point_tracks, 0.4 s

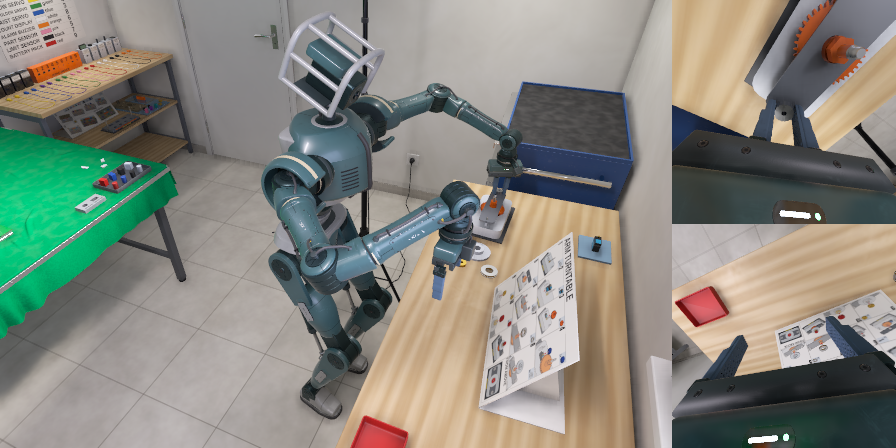R 249 118 1016, 3 79 61, 51 -54 67, 110. L 605 -124 1678, 3 78 62, -100 -2 8, 24. Base. Camera 1037, -3 -79 -61
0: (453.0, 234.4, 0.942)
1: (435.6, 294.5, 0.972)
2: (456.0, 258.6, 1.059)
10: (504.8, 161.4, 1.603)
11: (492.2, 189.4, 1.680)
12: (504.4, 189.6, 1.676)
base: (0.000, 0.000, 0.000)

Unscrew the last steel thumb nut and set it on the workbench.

0: (452.8, 234.4, 0.942)
1: (435.5, 294.5, 0.972)
2: (455.9, 258.6, 1.059)
10: (505.0, 161.3, 1.603)
11: (495.4, 191.1, 1.670)
12: (501.1, 187.9, 1.685)
